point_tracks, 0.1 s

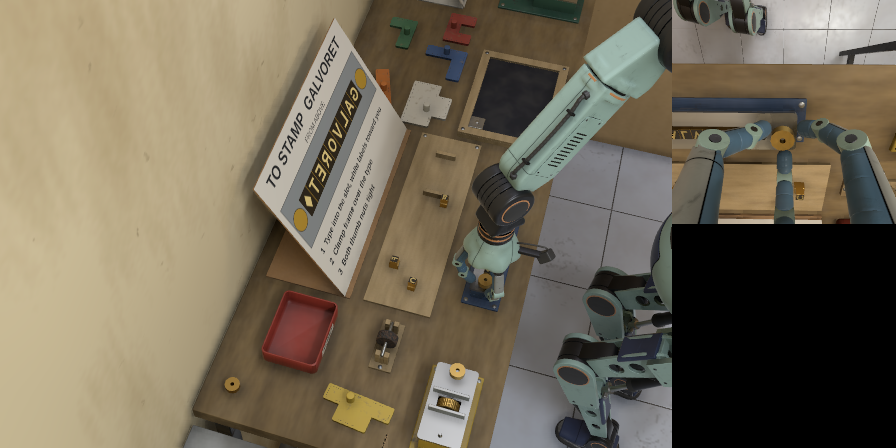R 264 98 1606, 3 57 82, -74 56 -37, 33, tips 0 -24 147, 21 12 147, -21 13 147. Base. Camera 1422, -2 -58 -81
0: (492.2, 240.7, 1.508)
1: (494.6, 269.9, 1.616)
2: (474.3, 287.4, 1.597)
3: (0.000, -0.024, 0.147)
4: (0.021, 0.012, 0.147)
5: (-0.021, 0.013, 0.147)
base: (0.000, 0.000, 0.000)

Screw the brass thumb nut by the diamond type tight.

0: (492.1, 241.0, 1.509)
1: (492.7, 272.0, 1.615)
2: (476.1, 285.9, 1.600)
3: (0.000, -0.018, 0.147)
4: (0.018, 0.010, 0.147)
5: (-0.017, 0.010, 0.147)
